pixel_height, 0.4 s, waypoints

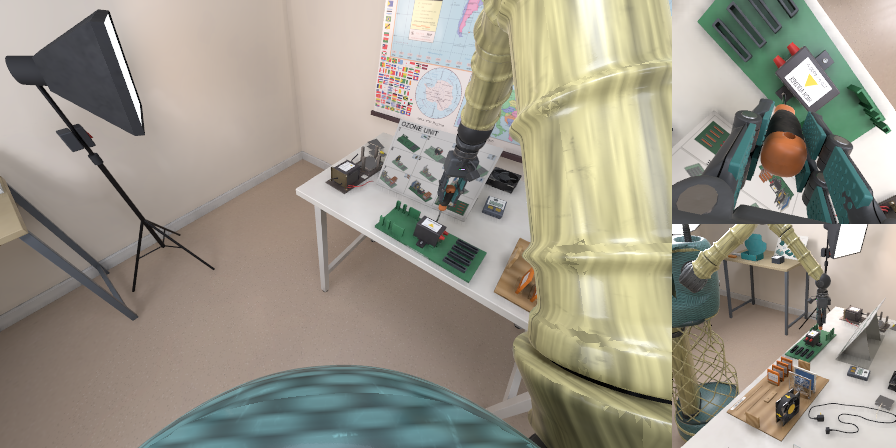R 376 533 660, 0 100 2, -99 0 17, 31. Camera 730, 0 72 70, 100 0 0

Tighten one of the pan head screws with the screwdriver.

R448192203500495499491
